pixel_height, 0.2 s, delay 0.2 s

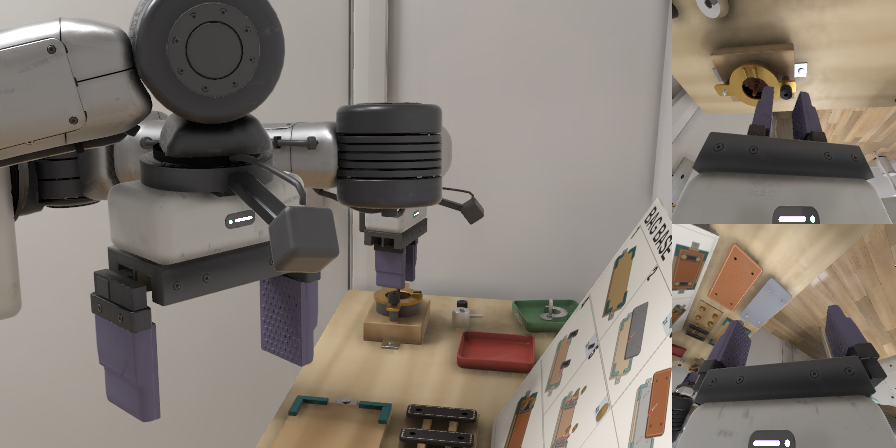R -68 205 481, 0 100 0, -73 0 -68, 94. L 80 381 1187, 0 100 0, -43 0 -90, 26. Base. Camera 473, 0 25 97, 100 0 0

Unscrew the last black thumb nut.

R214360268 L393291069500501501500 B500500500
